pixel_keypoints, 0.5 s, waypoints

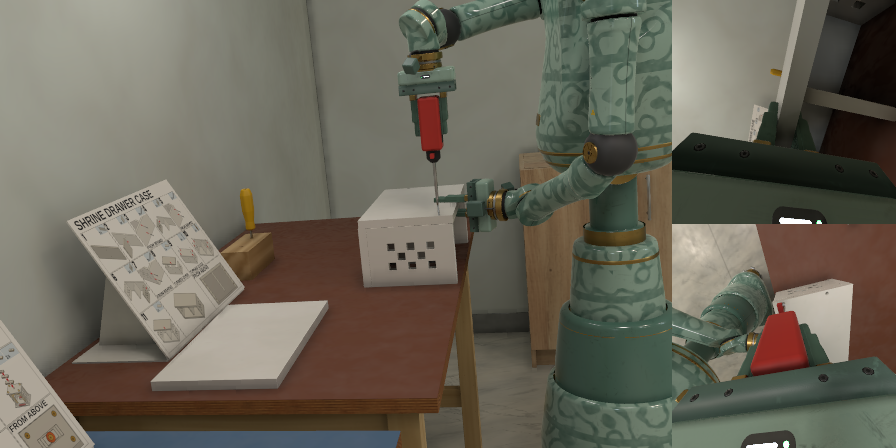R 193 -192 1623, 11 97 22, -97 6 23, 42. L 235 -41 1802, -87 0 49, 11 97 20, 17. Base. Camera 1297, -11 -97 -21

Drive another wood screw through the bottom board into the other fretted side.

R588270501607358501581361500 L654471500603479499602466501 B500500500
